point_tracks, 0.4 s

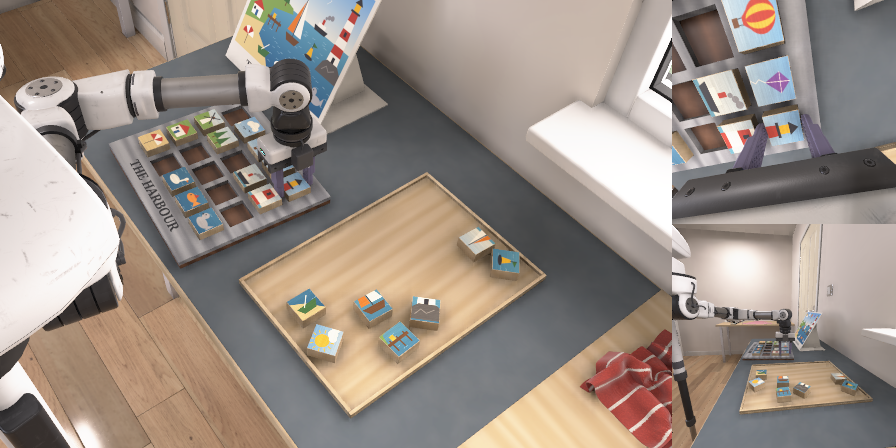R -76 -73 1298, -2 64 77, 85 -39 35, 48. Base. Camera 982, 3 -64 -76
0: (291.0, 133.3, 1.206)
1: (276.0, 189.5, 1.286)
2: (308.9, 175.6, 1.310)
base: (0.000, 0.000, 0.000)

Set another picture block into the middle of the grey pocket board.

0: (292.8, 118.1, 1.179)
1: (277.4, 176.4, 1.259)
2: (310.9, 162.5, 1.282)
